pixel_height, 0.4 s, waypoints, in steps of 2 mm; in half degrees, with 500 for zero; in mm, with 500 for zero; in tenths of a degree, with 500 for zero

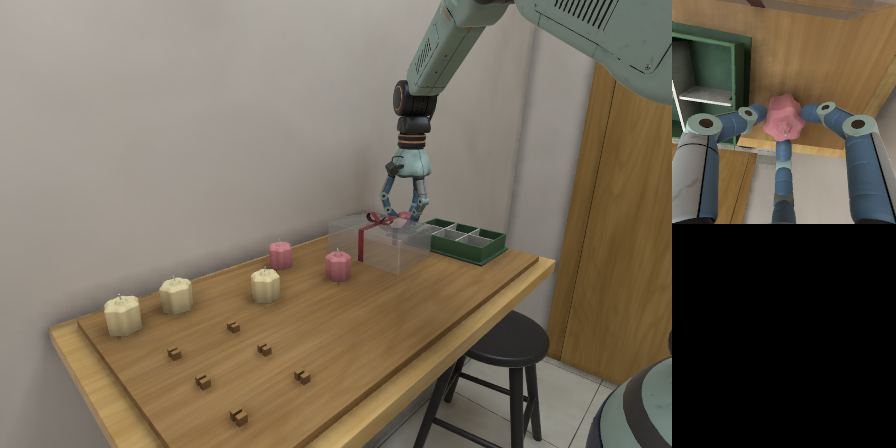R 162 252 868, -1 100 0, -43 -1 90, 40, tips 0 -28 147, 24 15 147, -24 14 147. Base. Camera 1086, 0 30 95, 100 0 0

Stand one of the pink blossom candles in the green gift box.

R411195439500499500485t500506498i493495498m506497498
